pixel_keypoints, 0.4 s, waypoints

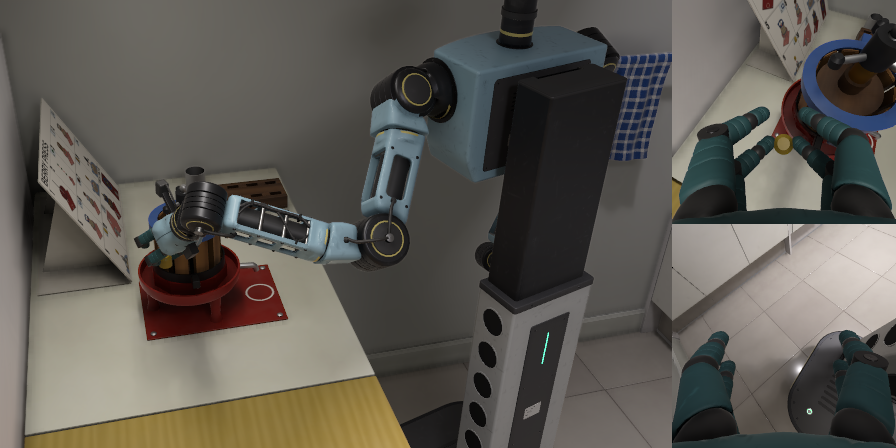R 518 242 2042, 65 73 22, -41 57 -71, 112, tips 19 -66 131, 19 66 131, -19 66 131, -19 -66 131. L -315 44 1493, -48 31 82, 76 -32 57, 29, tips 19 23 131, 19 -23 131, -19 -17 131, -19 16 131. Base. Camera 1857, 3 -85 -52

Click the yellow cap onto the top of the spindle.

R678592500713619500700671500i500500500r500500500 L357405513349435513322448512i500500500m500516494r500484494 B500500499
